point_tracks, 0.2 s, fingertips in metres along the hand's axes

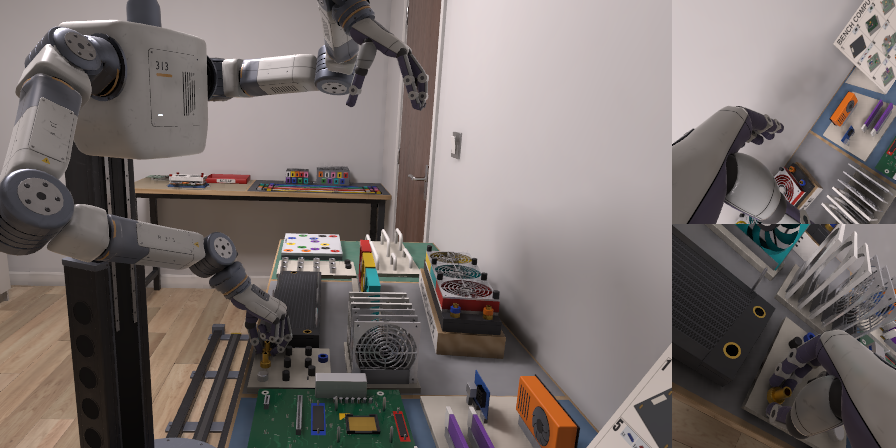R -137 247 1006, -3 97 22, 100 2 4, 15, tips 14 29 125, 24 59 126, 6 60 126, -10 40 66, -21 39 60. L 82 -211 857, -3 97 22, -92 -12 37, 96, tips 15 12 123, 21 -106 124, 4 -106 125, -13 -107 122, -28 -104 102. Base. Camera 1299, 3 -97 -22
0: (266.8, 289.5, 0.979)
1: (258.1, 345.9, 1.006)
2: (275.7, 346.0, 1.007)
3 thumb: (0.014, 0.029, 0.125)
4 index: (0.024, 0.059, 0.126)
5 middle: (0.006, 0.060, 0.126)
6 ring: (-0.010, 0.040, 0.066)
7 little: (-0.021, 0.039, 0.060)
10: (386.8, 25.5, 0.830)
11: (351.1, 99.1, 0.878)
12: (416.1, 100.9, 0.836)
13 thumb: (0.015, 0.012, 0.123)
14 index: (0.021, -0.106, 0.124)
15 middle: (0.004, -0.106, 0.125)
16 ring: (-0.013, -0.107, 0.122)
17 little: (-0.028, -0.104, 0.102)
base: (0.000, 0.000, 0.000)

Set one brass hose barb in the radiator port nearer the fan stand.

0: (268.0, 286.3, 0.979)
1: (263.0, 342.7, 1.005)
2: (273.0, 342.8, 1.006)
3 thumb: (0.016, 0.040, 0.123)
4 index: (0.023, 0.053, 0.125)
5 middle: (0.006, 0.058, 0.124)
6 ring: (-0.010, 0.040, 0.065)
7 little: (-0.021, 0.039, 0.059)
10: (386.9, 25.5, 0.830)
11: (351.2, 99.1, 0.878)
12: (416.2, 100.9, 0.836)
